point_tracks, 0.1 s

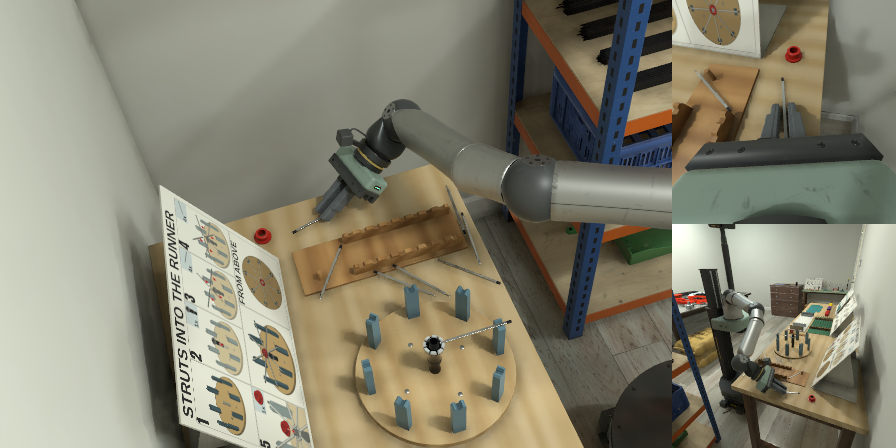R -20 -24 1670, -63 73 28, -50 -65 57, 11. Base. Camera 1313, -11 -61 -79
0: (365.2, 162.3, 1.636)
1: (328.4, 215.4, 1.661)
2: (320.3, 204.7, 1.679)
base: (0.000, 0.000, 0.000)

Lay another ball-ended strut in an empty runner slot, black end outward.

0: (365.2, 163.0, 1.637)
1: (327.2, 214.2, 1.666)
2: (321.9, 207.3, 1.677)
